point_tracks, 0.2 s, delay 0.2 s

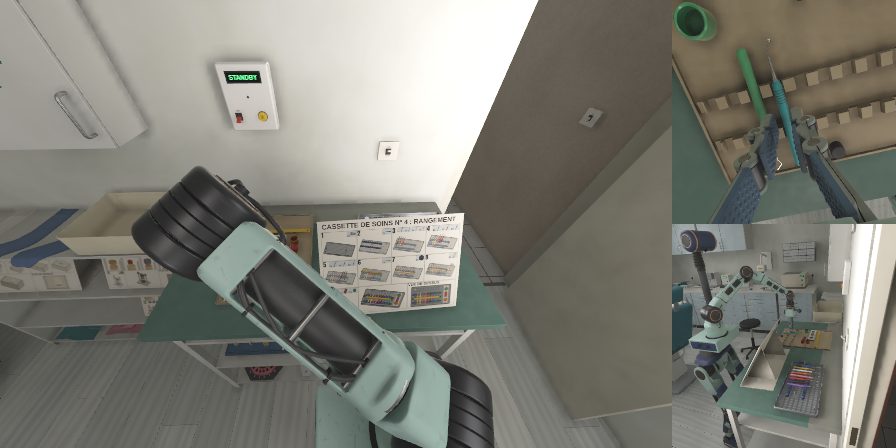R -280 148 743, 0 73 69, 100 -2 3, 16. Base. Camera 683, 0 -73 -69
0: (240.3, 243.8, 0.661)
1: (245.2, 267.9, 0.742)
2: (256.2, 267.6, 0.744)
base: (0.000, 0.000, 0.000)

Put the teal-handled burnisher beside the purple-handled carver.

0: (242.9, 248.9, 0.677)
1: (247.4, 272.0, 0.759)
2: (258.2, 271.7, 0.760)
